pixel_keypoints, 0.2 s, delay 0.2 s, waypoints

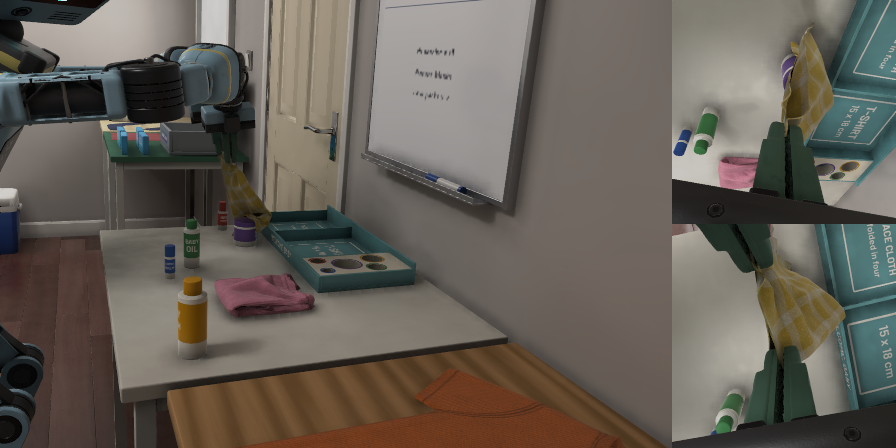R -243 -154 1426, -4 86 51, 93 -16 34, 3. L -278 -181 1499, 18 98 2, 93 -18 33, 2. Base. Camera 1248, 7 -96 -26

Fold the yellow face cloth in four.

R374345495370420494384418496 L360334496373406495366407496 B500500500
